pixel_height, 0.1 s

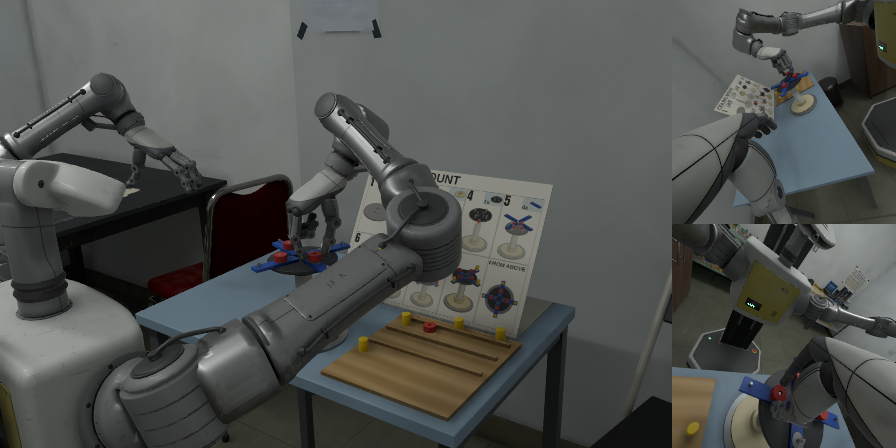R -59 423 1137, -1 100 2, -93 0 -36, 12, tips 15 31 134, 16 72 135, 7 47 80, -11 43 71. L -411 377 1431, 0 100 0, -93 0 38, 104, tips 6 35 118, 25 -136 118, 7 -137 118, -12 -138 114. Base. Camera 611, -1 31 95, 100 5 0

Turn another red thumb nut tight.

R313251187498488500497t500500499i500495500m500500500r500500500 L158191235t500500500m500500500r500500500 B500500500
